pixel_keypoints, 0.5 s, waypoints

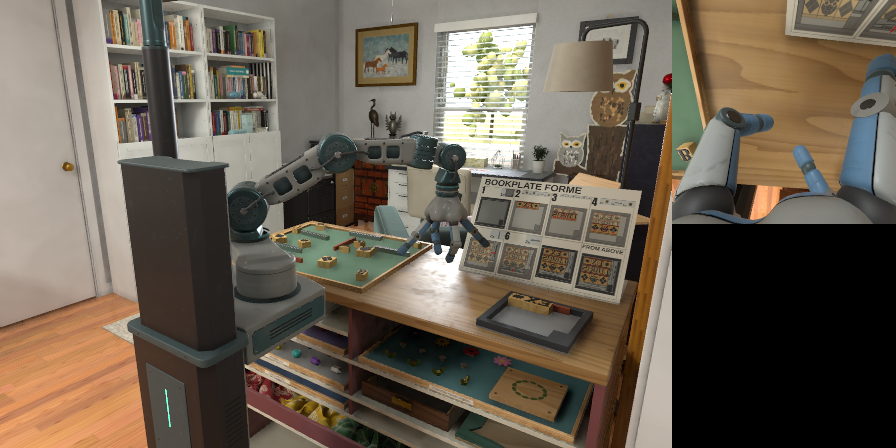R 292 78 1260, 1 96 27, 24 26 -94, 44, tips 0 -32 157, 124 0 138, 0 32 157, -124 0 139. Base. Camera 500, -1 -97 -26

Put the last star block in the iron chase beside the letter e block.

R558465580550523568564528588t500501500i499500501m500500500r500500500 B500500500
